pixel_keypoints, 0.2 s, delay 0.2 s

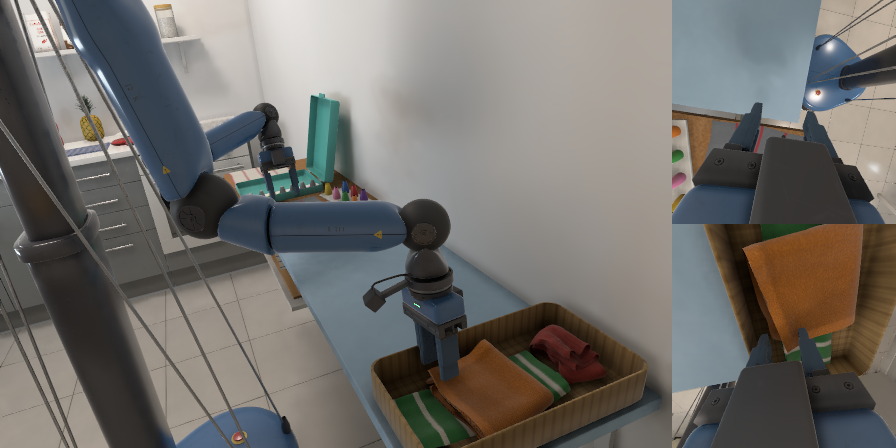R 159 213 679, 17 95 28, 39 19 -90, 40. L -145 -88 1241, 25 97 -1, -93 23 -27, 60. Base. Camera 540, -11 -91 -40

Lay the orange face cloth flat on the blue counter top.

R594608502591699499614725506 L438391500 B500500500
